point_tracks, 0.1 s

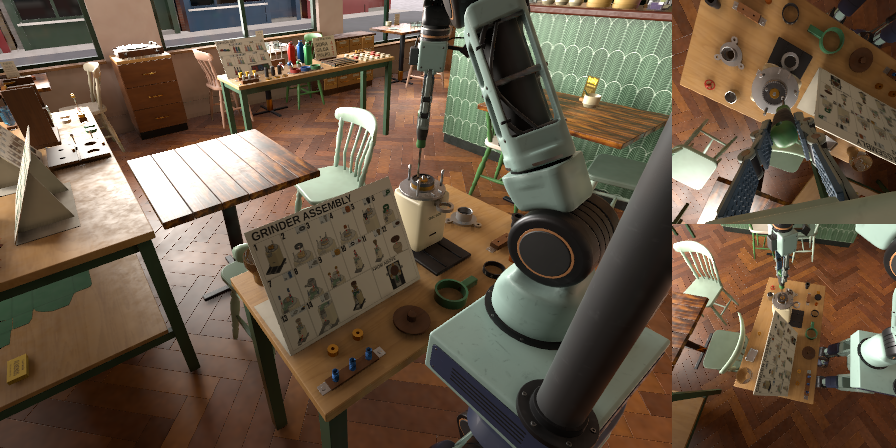R 224 -271 958, 1 82 58, -21 57 -80, 32. Base. Camera 734, -3 -82 -57
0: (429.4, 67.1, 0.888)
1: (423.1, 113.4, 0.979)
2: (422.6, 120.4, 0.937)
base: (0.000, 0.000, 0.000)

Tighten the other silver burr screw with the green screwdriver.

0: (428.4, 69.0, 0.890)
1: (423.7, 117.1, 0.967)
2: (420.6, 119.5, 0.953)
